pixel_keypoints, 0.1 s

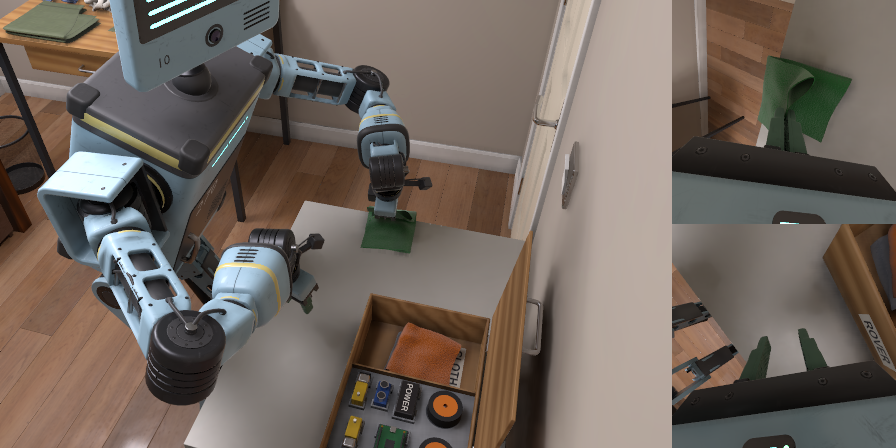R -77 158 1261, 17 55 82, 81 40 -44, 40. L 130 -32 1514, 10 38 92, -17 92 -36, 3. Base. Camera 1096, -2 -73 -69

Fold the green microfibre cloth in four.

R447571500 L549455499551489501551481499 B500500500
